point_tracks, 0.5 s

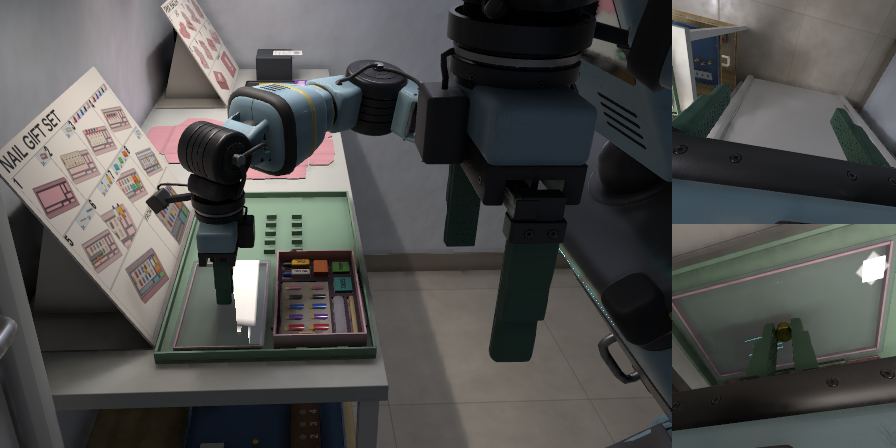R -157 94 909, -2 88 47, -5 -47 88, 17. L 88 31 384, -2 89 46, 5 46 -88, 110. Base. Camera 536, 2 -89 -46
0: (218.6, 213.8, 0.853)
1: (222.6, 296.8, 0.893)
2: (225.2, 282.4, 0.925)
10: (510.8, 74.7, 0.328)
11: (514.2, 343.1, 0.326)
12: (458.2, 223.9, 0.441)
base: (0.000, 0.000, 0.000)

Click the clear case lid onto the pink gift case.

0: (226.4, 183.3, 0.834)
1: (230.6, 268.1, 0.877)
2: (232.4, 257.5, 0.902)
